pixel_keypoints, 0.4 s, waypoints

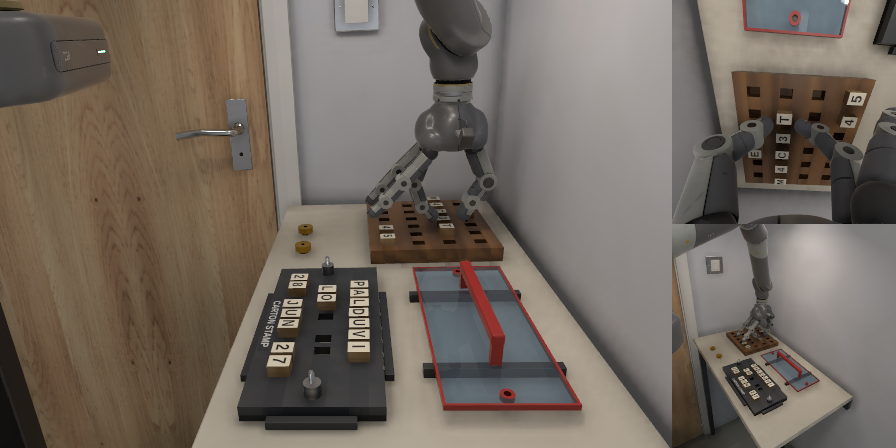R 186 -26 835, 4 93 36, -100 3 4, 29, tips 0 -27 176, 30 123 158, 0 25 178, -30 124 157. Camera 354, -4 -93 -36

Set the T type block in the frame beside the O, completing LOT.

R612386507624491507593492507t500499500i500502499m500500500r500500500
